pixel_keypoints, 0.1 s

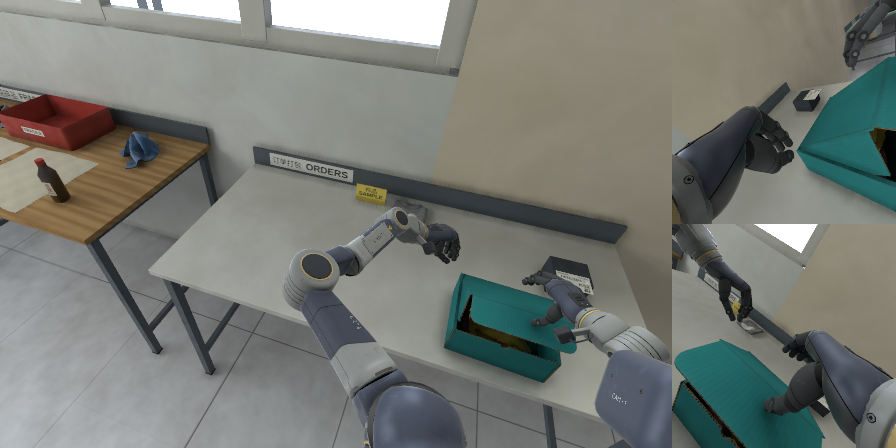R 473 187 827, -17 35 92, 1 -94 35, 80, tips 15 -1 124, 21 95 125, 4 94 125, -13 95 122, -28 95 107. L 320 96 970, 39 72 57, -84 53 -11, 3, tips 15 -38 124, 21 -56 126, 4 -56 125, -13 -56 122, -27 -59 109. Base. Camera 923, 4 -75 -66

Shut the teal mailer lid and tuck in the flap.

R734602501698644502690585499t500500500i500500500m500499500r500500500l500501500 L611502507613552507621547506t500500500i500500500m500500499r500500500l500500500 B500500500
